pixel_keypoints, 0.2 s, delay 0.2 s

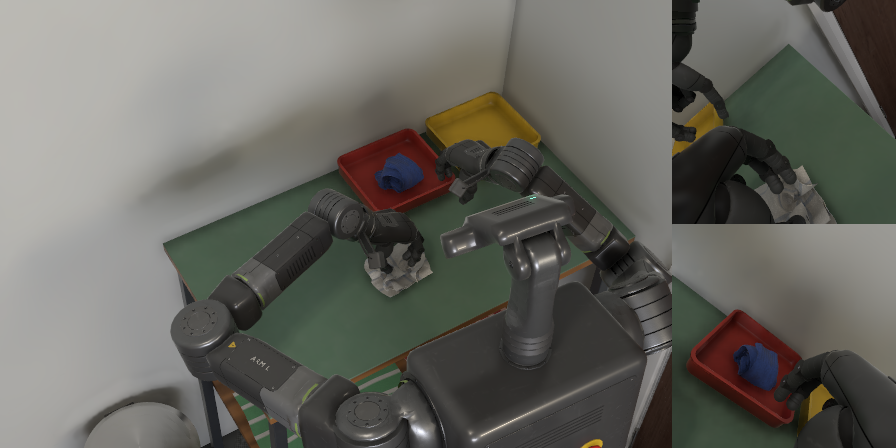R 222 -71 1994, -9 52 85, -50 -76 41, 46, tips 15 16 124, 24 77 125, 6 78 125, -10 41 66, -21 39 60. L 112 70 1922, 7 62 78, -88 41 -24, 27, tips 15 -27 124, 24 -70 125, 6 -69 125, -10 -41 66, -21 -39 59. Base. Camera 1588, -1 -65 -76

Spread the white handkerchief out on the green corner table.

R631377504628454504608410504t500500500i500500500r500500500l500500500 L581504524566574522592558522t500503501i500501501m500499500r500500500l500500501 B500500500
